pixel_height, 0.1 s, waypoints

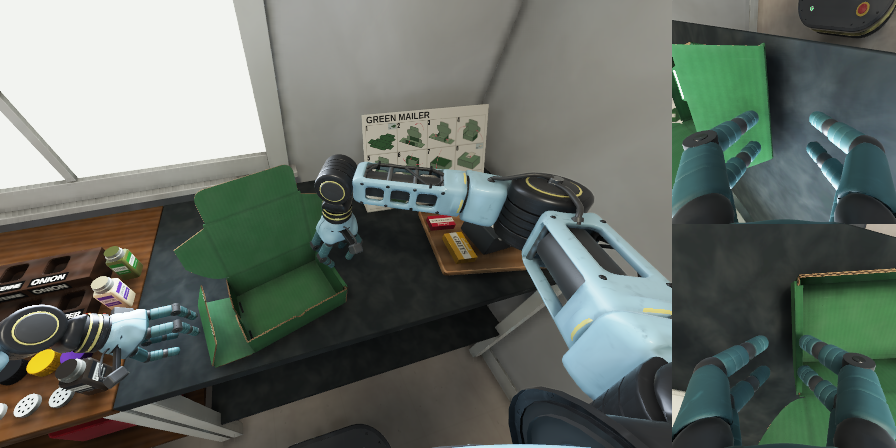R 2 503 371, 0 100 1, -89 0 -46, 30, tips 18 -23 131, 19 23 131, -19 23 131, -19 -23 131. L -323 556 203, 55 79 28, -70 61 -37, 51, tips 19 33 131, 19 -34 132, -19 -34 131, -19 33 131. Base. Head -15 47. Camera 612, 0 73 68, 100 0 0

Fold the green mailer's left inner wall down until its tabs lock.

R336252109500500501501t500499500i500500500m500500500r500500500 L181332056500500500501t500500500i500500500m500500500r500500500 E502500
